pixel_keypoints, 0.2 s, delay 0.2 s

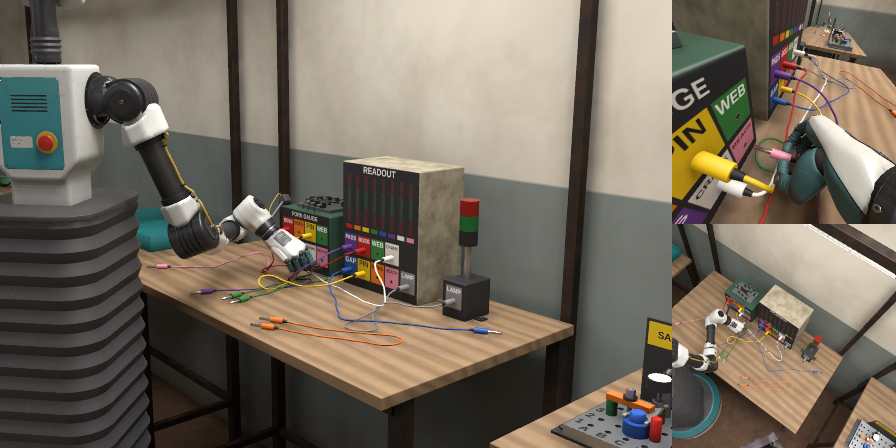R -79 128 2085, 38 79 49, 64 16 -75, 1, tips 17 35 106, 18 57 108, 6 45 63, -10 43 56, -22 42 51. Base. Camera 1435, 0 -98 -21

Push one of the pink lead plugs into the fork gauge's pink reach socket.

R453518501470568499473570502t501508496i502492496m500500499r500501499l501499501 B500500500
